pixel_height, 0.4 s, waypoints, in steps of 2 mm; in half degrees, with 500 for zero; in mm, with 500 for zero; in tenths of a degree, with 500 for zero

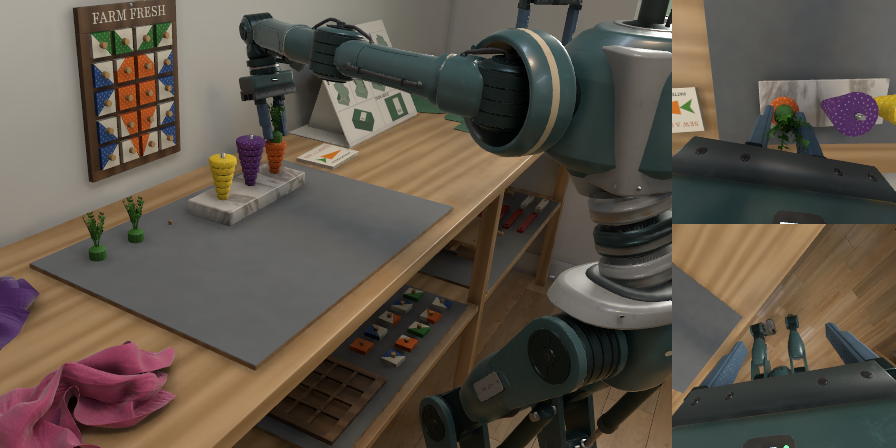R 440 223 1432, 0 100 0, 91 0 41, 110. L -100 437 1384, 20 96 -18, -68 1 -73, 30. Base. Camera 1366, 3 42 91, 100 -6 0

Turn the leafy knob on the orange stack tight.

R543040571 L273131465501500500515 B500500500
